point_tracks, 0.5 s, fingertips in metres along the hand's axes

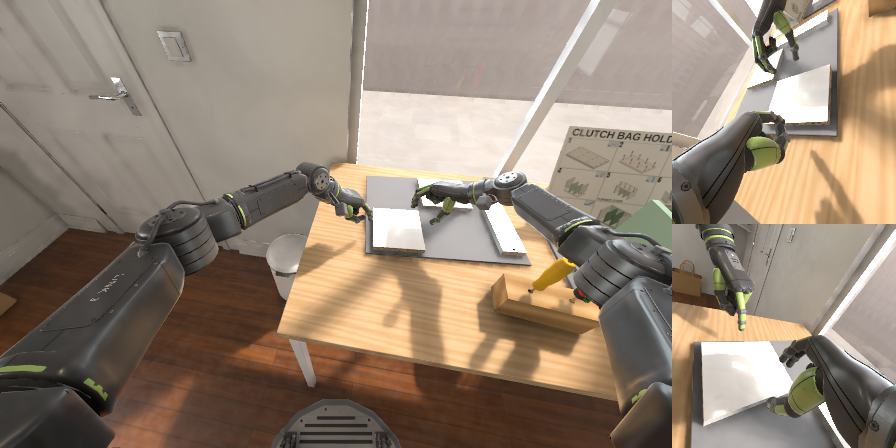R 265 -36 746, -38 60 70, -64 -72 27, 56, tips 15 11 125, 23 82 125, 6 82 125, -10 40 66, -21 39 59. L 43 -2 740, 0 68 74, -87 37 -34, 0, tips 32 -78 94, 29 -110 121, 5 -40 64, -10 -37 59, -22 -37 55. Base. Head 0 47. Camera 606, 0 -68 -74
0: (451.6, 182.4, 0.662)
1: (432.9, 220.1, 0.736)
2: (414.1, 202.2, 0.756)
3 thumb: (0.015, 0.011, 0.125)
4 index: (0.023, 0.082, 0.125)
5 middle: (0.006, 0.082, 0.125)
6 ring: (-0.010, 0.040, 0.066)
7 little: (-0.021, 0.039, 0.059)
10: (351.3, 191.1, 0.652)
11: (346.6, 223.5, 0.737)
12: (352.3, 221.0, 0.744)
13 thumb: (0.032, -0.078, 0.094)
14 index: (0.029, -0.110, 0.121)
15 middle: (0.005, -0.040, 0.064)
16 ring: (-0.010, -0.037, 0.059)
17 little: (-0.022, -0.037, 0.055)
base: (0.000, 0.000, 0.000)
head: (0.001, 0.823)

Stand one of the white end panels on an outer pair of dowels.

0: (441.3, 186.0, 0.677)
1: (424.1, 222.7, 0.751)
2: (405.7, 205.2, 0.771)
3 thumb: (0.015, 0.010, 0.124)
7 little: (-0.021, 0.040, 0.059)
10: (357.2, 194.6, 0.664)
11: (351.9, 226.1, 0.749)
12: (357.4, 223.6, 0.756)
14 index: (0.029, -0.110, 0.122)
15 middle: (0.006, -0.040, 0.064)
16 ring: (-0.010, -0.038, 0.059)
head: (-0.001, 0.822)
